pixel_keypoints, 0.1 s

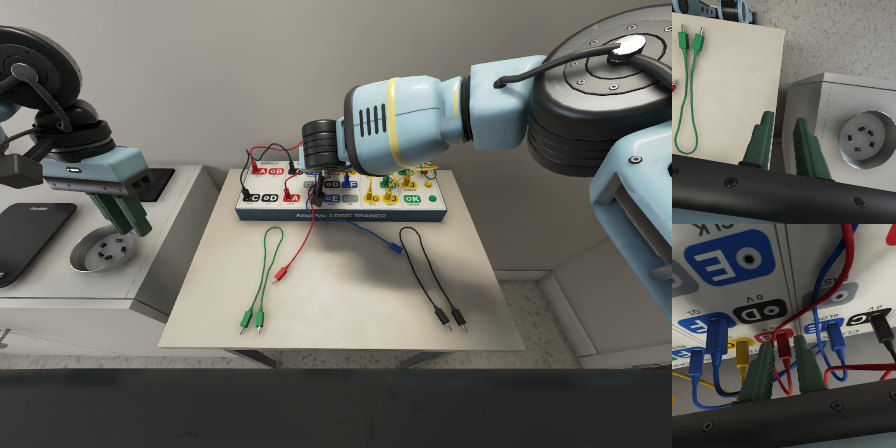R -18 -144 593, 1 -9 100, -100 1 1, 22. L -320 4 371, -3 79 61, -99 -9 7, 22. Base. Head 0 54. Camera 1264, 0 -59 -81

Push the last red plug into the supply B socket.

R490401499 L253391505286500503311504503 B500500500
